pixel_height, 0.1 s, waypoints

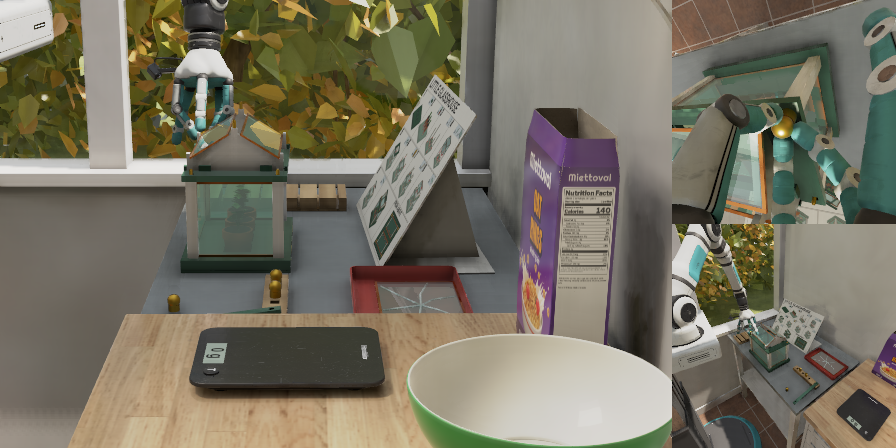R -236 410 1984, 1 94 -34, 93 12 34, 14, tips 0 -16 146, 89 -29 145, 8 11 146, -9 12 146, -89 -29 145. Base. Camera 594, 0 28 96, 100 -1 0

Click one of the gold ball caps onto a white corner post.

R203132183500500500504t500497499i500500500m502503500r498502499l500500500
